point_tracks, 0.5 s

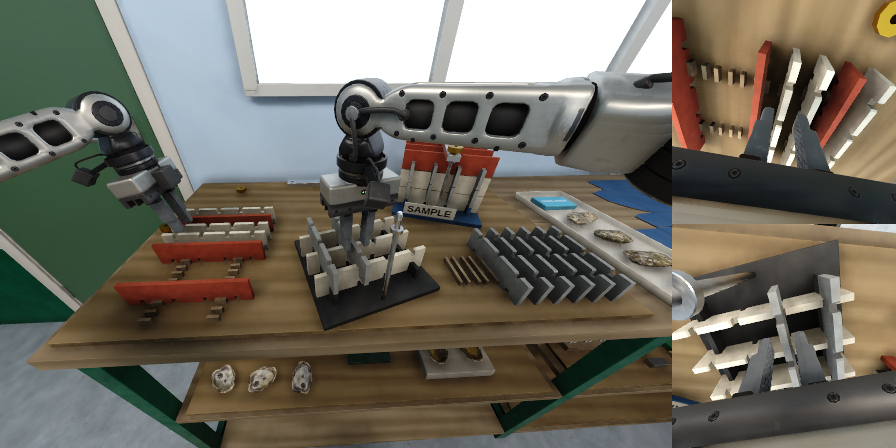R 35 28 394, -1 82 58, -94 20 -29, 24. L -325 -4 470, 21 79 58, -5 -58 81, 24. Base. Head 10 36. Camera 1213, 0 -81 -58
0: (359.4, 175.1, 0.325)
1: (366.0, 236.4, 0.401)
2: (343.1, 242.0, 0.388)
10: (139.3, 167.8, 0.401)
11: (185.3, 215.2, 0.488)
12: (174.7, 227.2, 0.452)
base: (0.000, 0.000, 0.000)
head: (0.167, 0.620)

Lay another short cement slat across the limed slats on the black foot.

0: (408.9, 115.3, 0.284)
1: (406.6, 196.6, 0.359)
2: (381.3, 200.5, 0.348)
10: (139.3, 167.6, 0.401)
11: (185.3, 215.1, 0.488)
12: (174.7, 227.1, 0.452)
head: (0.166, 0.620)
